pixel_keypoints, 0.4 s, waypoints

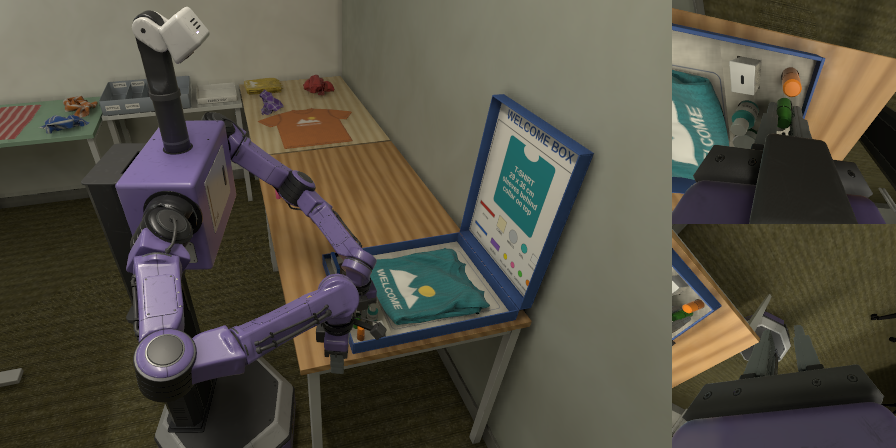R 5 311 1015, 1 81 59, -10 59 -80, 30. L 62 273 1303, 0 81 59, -97 14 -19, 21. Base. Camera 1056, 0 -80 -59

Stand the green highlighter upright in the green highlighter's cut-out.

R501650500 L521595501510641499529636502 B500500500
